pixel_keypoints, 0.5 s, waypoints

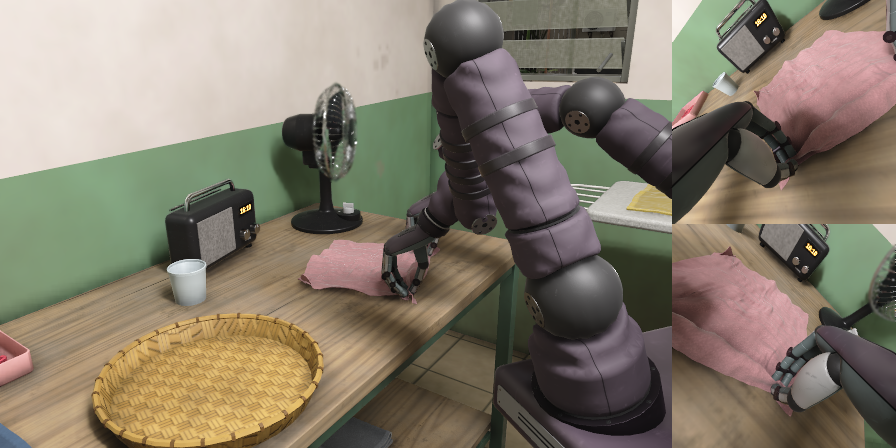R 215 64 1346, 4 95 32, -93 -9 36, 0, tips 14 32 140, 21 44 142, 4 45 140, -13 42 136, -27 45 121. L 148 133 1151, 4 95 32, 93 8 -36, 0, tips 15 -32 140, 21 -46 140, 4 -44 142, -13 -42 136, -28 -45 121. Camera 1339, -3 -95 -32

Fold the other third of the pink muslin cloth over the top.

R612466483620539477612539480t501514496i499492496m500498499r500500500l500501500 L582509492592593485583592488t501486496i499505498m500505497r500500500l500500500
